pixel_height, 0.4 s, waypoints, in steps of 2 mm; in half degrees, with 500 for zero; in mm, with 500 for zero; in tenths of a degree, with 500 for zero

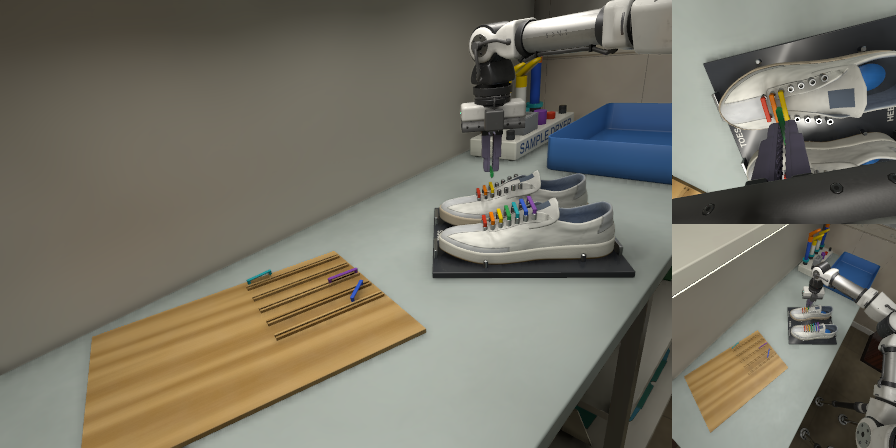R 271 277 815, -1 100 0, 98 1 -21, 5. Base. Camera 1212, -6 40 91, 99 14 0

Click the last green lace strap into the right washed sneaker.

R497171457500500500495 B500500500
